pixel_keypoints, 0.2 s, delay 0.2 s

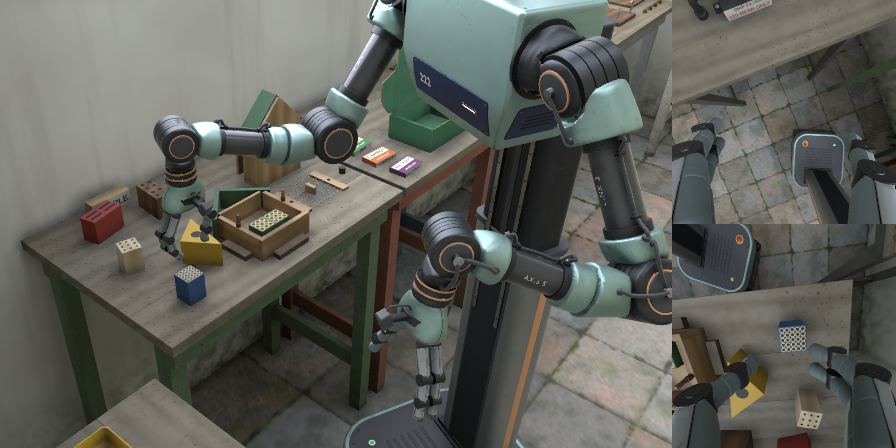R -294 38 1392, -1 82 57, -67 41 -62, 54, tips 0 -36 145, 12 35 146, -12 35 146. L 96 228 1042, -25 86 45, -44 -51 73, 126, tips 0 75 145, 12 -74 147, -12 -74 147. Base. Camera 1801, 3 -83 -56

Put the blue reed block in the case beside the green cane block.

R345471501366533503336560499t500500500i500500500m500500500 L587629500 B500500500
